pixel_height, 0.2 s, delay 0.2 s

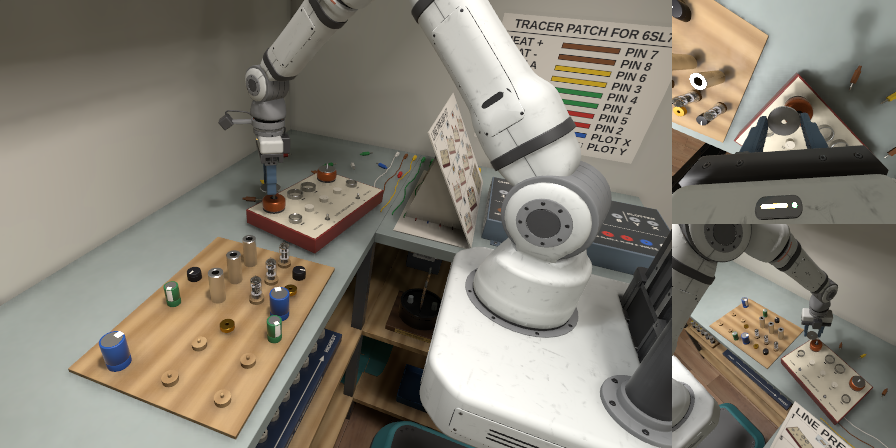R -126 411 832, 0 100 -1, -26 1 97, 47. Base. Camera 537, 3 52 85, 100 -6 0

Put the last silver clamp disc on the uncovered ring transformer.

R273181116501500500490 B500500500
